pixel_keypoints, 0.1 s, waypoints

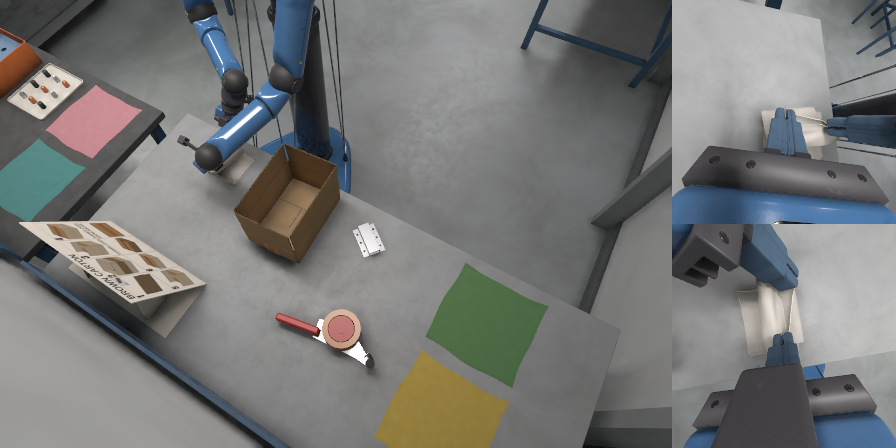R -364 -279 1431, -26 67 70, -86 -49 15, 3. L -420 -219 1403, -28 -14 95, 69 -72 9, 2. Base. Camera 1239, -5 -43 -90

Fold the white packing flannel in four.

R389323492392371493384365494 L366393491369391491366395492 B500500500
